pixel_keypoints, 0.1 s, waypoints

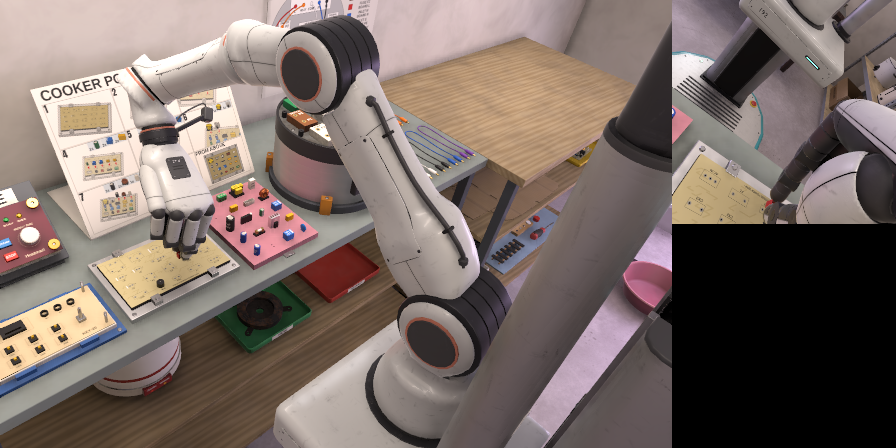R -285 42 1007, -26 80 54, 63 56 -53, 0, tips 21 54 177, 23 79 179, 9 63 98, -14 58 87, -30 57 79. Base. Camera 780, 15 -76 -64

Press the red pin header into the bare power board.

R348480502339554501344563501t501505499i500497498m500500500r500500500l501499501 B500500501
